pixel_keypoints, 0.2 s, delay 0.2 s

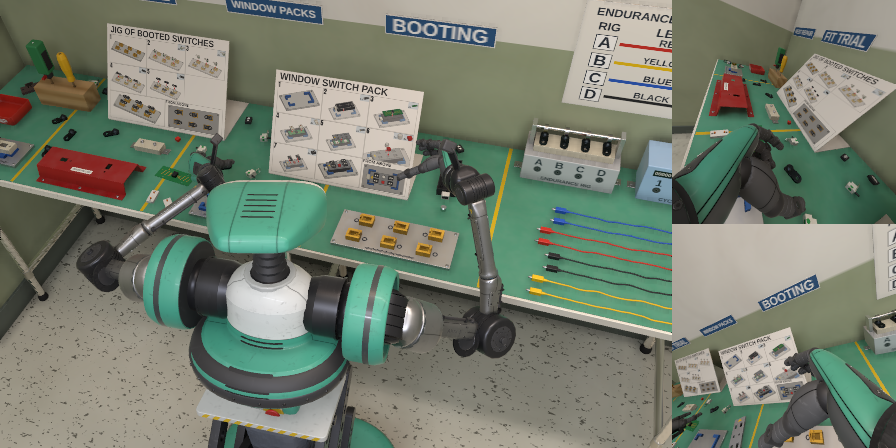R 175 -147 1500, -76 3 65, 46 -69 56, 96, tips 15 -12 123, 21 106 124, 4 106 125, -13 107 122, -28 104 102. L -334 -183 1824, 33 -20 92, 93 24 -28, 50, tips 15 -2 124, 15 -91 125, 6 -44 75, -10 -40 66, -21 -39 59. Base. Camera 1338, -6 -66 -75

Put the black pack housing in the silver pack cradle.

R620396499564427499584380499 L359408504391405505371398503t500500500m500500500r500500500l500500500 B500500500
